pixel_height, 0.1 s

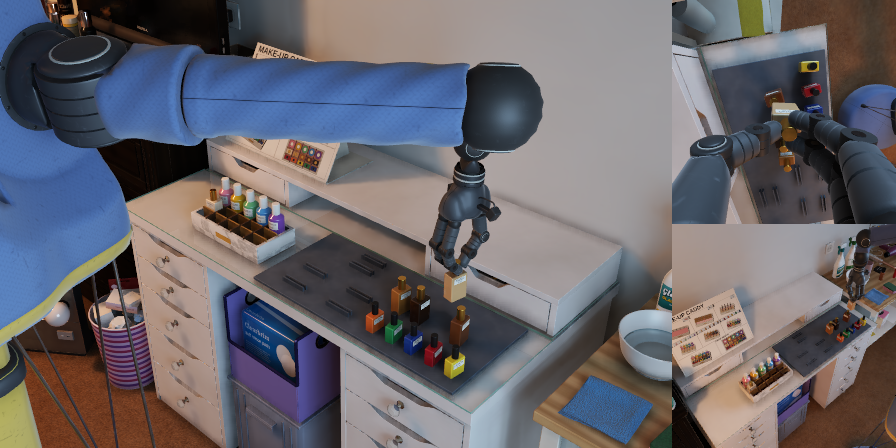R 239 911 1376, -4 100 -2, -84 -5 -54, 4, tips 0 -13 176, 15 14 178, -15 13 178. Base. Camera 1136, -1 51 86, 100 1 0

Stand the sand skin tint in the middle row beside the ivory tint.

R434249233500511501496t500510496i500491497m500493497 B500500500
